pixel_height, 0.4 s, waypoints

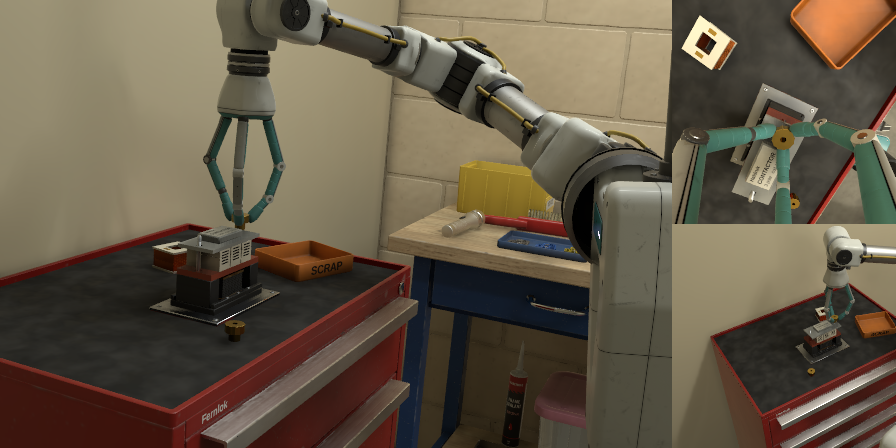R -118 273 1202, 0 100 0, 86 0 -51, 18, tips 0 -16 198, 13 6 199, -14 7 198. Base. Camera 392, 2 22 97, 100 -7 0

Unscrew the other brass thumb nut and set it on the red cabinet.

R240212123500394500486t500511497i484494494m515493495 B500500500
